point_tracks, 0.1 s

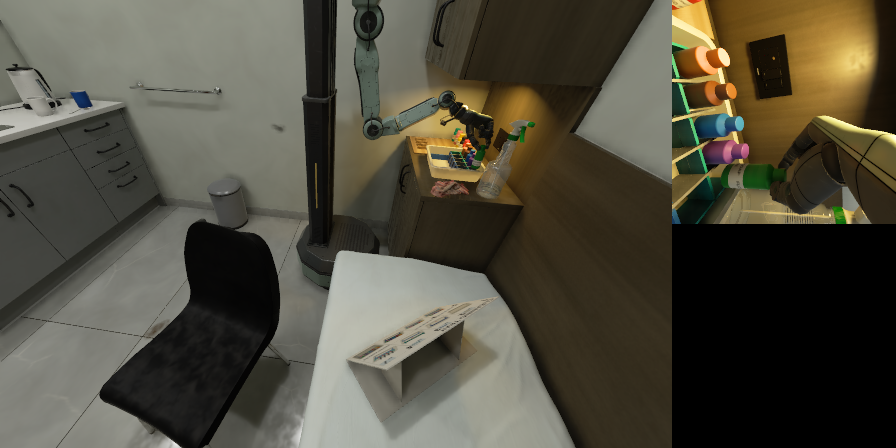R 656 -349 1103, 16 98 -11, 99 -16 -3, 8, tips 20 36 148, 21 73 150, 8 54 75, -14 51 67. Base. Camera 1375, 3 -78 -62
0: (476.0, 119.8, 1.116)
1: (478.9, 145.5, 1.103)
2: (485.2, 144.4, 1.102)
3: (0.020, 0.036, 0.148)
4: (0.021, 0.073, 0.150)
5: (0.008, 0.054, 0.075)
6: (-0.014, 0.051, 0.067)
base: (0.000, 0.000, 0.000)

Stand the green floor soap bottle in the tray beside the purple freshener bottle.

0: (475.9, 120.1, 1.118)
1: (479.1, 145.7, 1.106)
2: (483.6, 145.0, 1.106)
3: (0.021, 0.050, 0.145)
4: (0.024, 0.059, 0.145)
